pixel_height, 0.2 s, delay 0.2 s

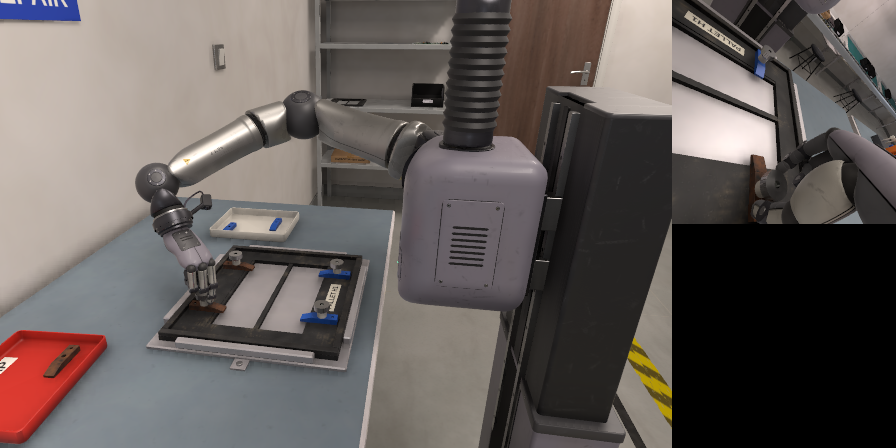R -228 417 669, -1 100 0, 68 1 -74, 20, tips 13 17 104, 13 62 105, 6 37 62, -8 34 55. Base. Camera 458, 0 40 92, 100 0 0

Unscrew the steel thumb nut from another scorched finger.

R203291042499602500501t500500500m500500500r500500500
